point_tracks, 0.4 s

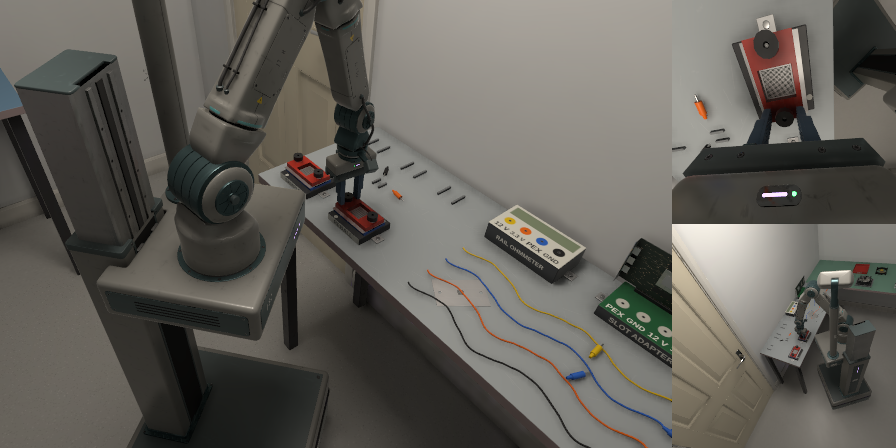R 31 -68 1220, -4 75 67, -85 32 -41, 35. Base. Camera 1617, 4 -75 -66
0: (350.7, 153.7, 1.140)
1: (357.5, 191.7, 1.231)
2: (338.3, 198.6, 1.209)
base: (0.000, 0.000, 0.000)

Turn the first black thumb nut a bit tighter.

0: (351.5, 144.5, 1.125)
1: (364.9, 181.0, 1.225)
2: (331.9, 193.2, 1.185)
